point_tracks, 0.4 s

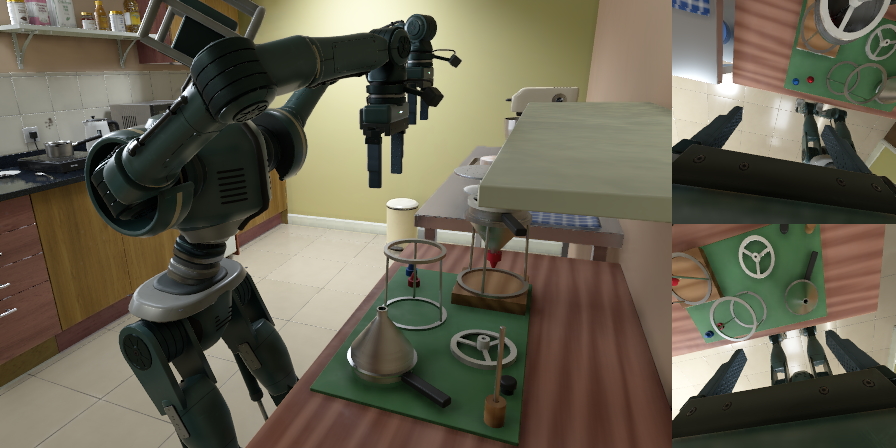R 90 -89 824, 3 95 31, -41 29 -86, 110. L 209 -270 1179, 3 95 31, -41 29 -86, 110. Base. Camera 533, -3 -95 -31
0: (386.0, 102.7, 0.787)
1: (396.4, 165.6, 0.880)
2: (373.3, 180.4, 0.768)
10: (418.6, 66.4, 1.141)
11: (410.5, 118.9, 1.122)
12: (423.5, 114.0, 1.235)
base: (0.000, 0.000, 0.000)

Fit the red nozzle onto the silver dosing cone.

0: (386.1, 102.8, 0.787)
1: (396.5, 165.7, 0.880)
2: (373.4, 180.4, 0.768)
10: (417.6, 67.3, 1.152)
11: (410.6, 119.2, 1.132)
12: (421.9, 114.5, 1.246)
